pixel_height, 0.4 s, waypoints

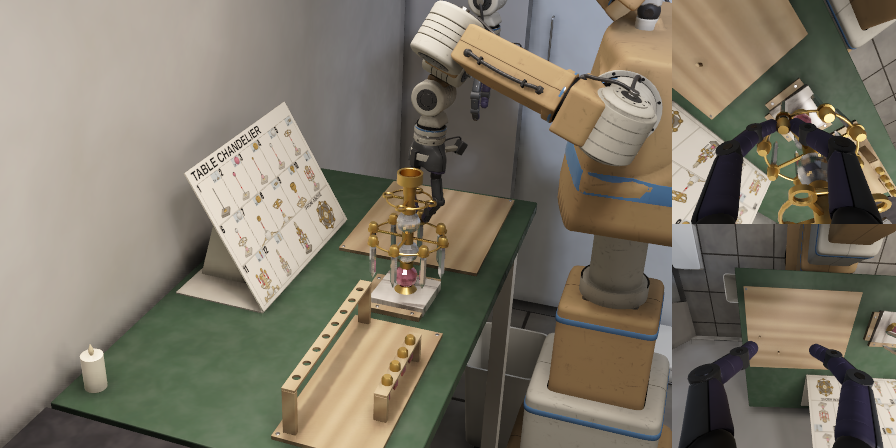R 309 671 1863, 0 100 0, -36 0 -93, 60, tips 0 -39 146, 0 38 147. L 166 787 1594, -5 100 -2, 53 1 -85, 11, tips 0 14 146, 0 -14 146. Base. Camera 934, 0 45 89, 100 0 0

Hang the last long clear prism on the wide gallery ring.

R479107263500500500501t500499500i500500500 L421213143500500500508t500505500i500495500
